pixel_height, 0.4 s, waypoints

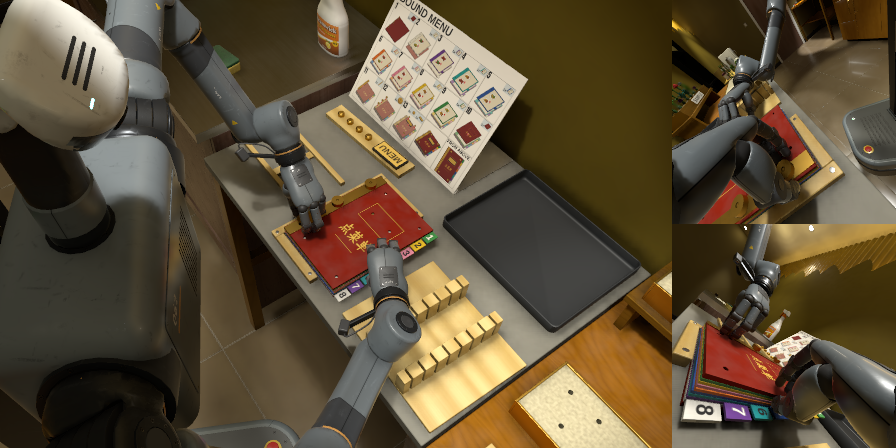R 74 1000 672, -2 77 64, -2 -64 77, 12, tips 17 32 124, 25 61 125, 6 61 124, -14 61 121. L -79 993 779, 0 100 1, -54 0 84, 34, tips 17 -21 123, 26 -71 124, 6 -72 124, -13 -40 67. Base. Camera 1042, -1 79 61, 100 1 0

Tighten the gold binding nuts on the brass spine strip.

R374261042500500500498t500502500i500501500m500499500r500499500 L301218048500500500486t500497500i499511500m500506500r500500500 B500500500
